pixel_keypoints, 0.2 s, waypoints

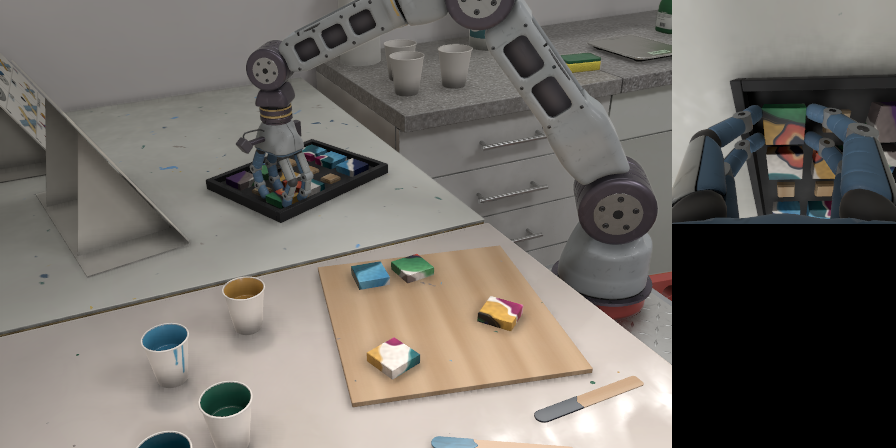R -103 -60 1327, 4 88 47, -70 -31 64, 48, tips 18 -31 147, 18 33 146, -18 32 147, -18 -31 146. Camera 1484, -5 -88 -47

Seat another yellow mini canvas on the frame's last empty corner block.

R441364499459459498434443501t500496500i500503500m500503500r500496500
